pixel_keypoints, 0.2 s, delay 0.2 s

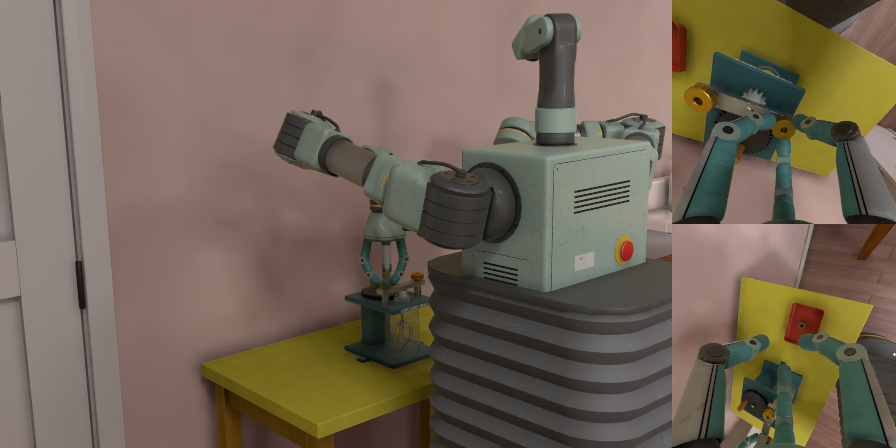R 354 12 1975, -13 83 55, 32 56 -76, 39, tips 0 -28 147, 24 13 146, -24 14 146. L 104 119 1816, 3 98 20, 2 20 -98, 22, tips 0 19 146, 17 -9 146, -16 -10 146. Base. Camera 661, -3 -98 -20

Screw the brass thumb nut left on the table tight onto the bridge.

R664440500645495501659518499t500500500i500500500m500500500 L547499499553587499543578501t500506500i504498500m496498500 B500500500
